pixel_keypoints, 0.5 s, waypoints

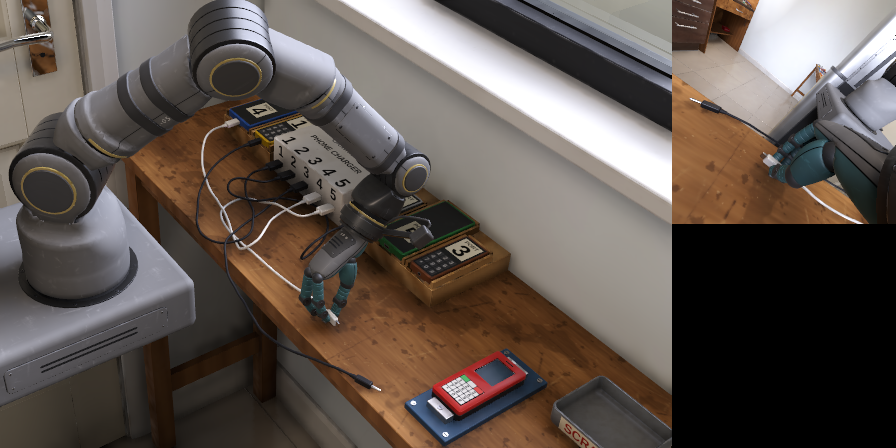R -9 117 1288, -3 87 49, -87 21 -44, 3, tips 13 32 104, 18 47 105, 4 47 105. Base. Camera 1689, 5 -80 -60

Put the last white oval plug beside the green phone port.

R496509499499622498487628500t503529485i498481491m500490495 B500500500
